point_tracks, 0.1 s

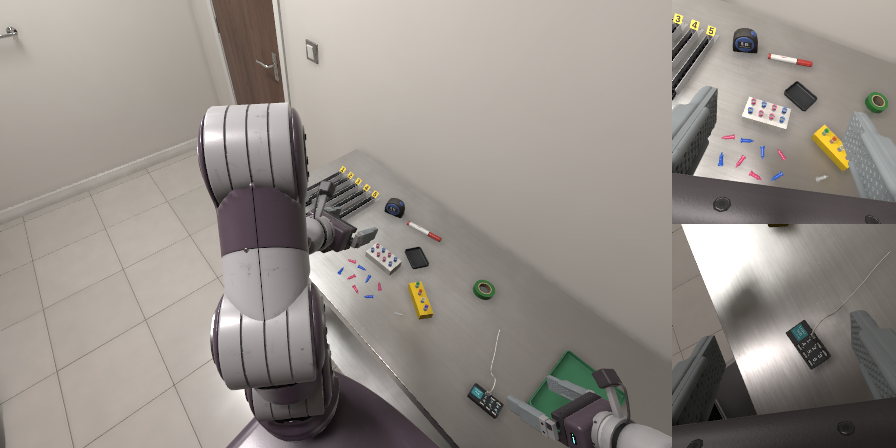R 387 332 621, -30 4 95, 93 -22 30, 94. L 40 -2 734, 55 -13 82, 77 46 -44, 94. Camera 1764, 0 -66 -75
0: (602.0, 429.5, 0.507)
1: (511.9, 405.4, 0.604)
2: (555.3, 382.8, 0.638)
10: (321.8, 230.3, 0.635)
11: (372.9, 234.0, 0.708)
12: (333.3, 211.2, 0.759)

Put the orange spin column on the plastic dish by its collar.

0: (601.8, 429.5, 0.506)
1: (511.7, 405.4, 0.604)
2: (555.1, 382.8, 0.638)
10: (321.6, 230.2, 0.635)
11: (372.7, 233.9, 0.708)
12: (333.2, 211.2, 0.759)
